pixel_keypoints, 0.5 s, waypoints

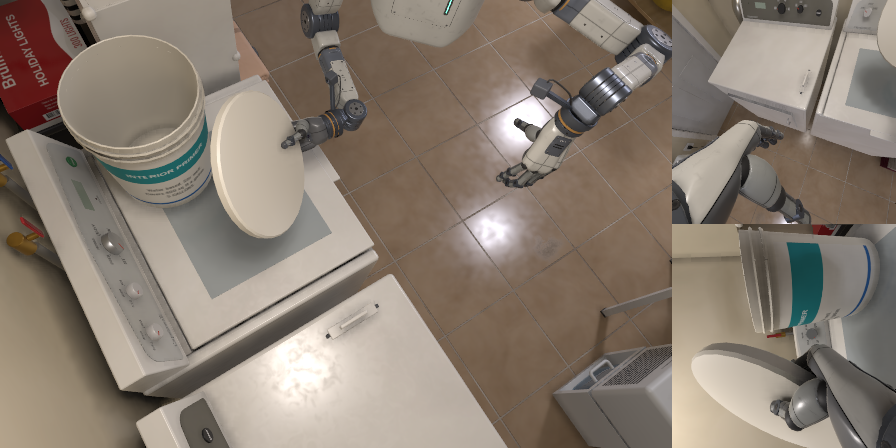R -126 -171 1044, -35 51 -78, -91 3 42, 15, tips 14 27 124, 20 58 126, 3 58 126, -12 57 121, -27 56 109. L 358 -149 989, -24 -15 96, 23 -97 -10, 96, tips 15 12 123, 21 -106 124, 4 -106 125, -13 -107 122, -28 -104 102. Camera 2167, 10 -35 -93

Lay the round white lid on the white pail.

R454313419408307428403309429t504545477i499473486m502488495r500496499l501498500 L711391500
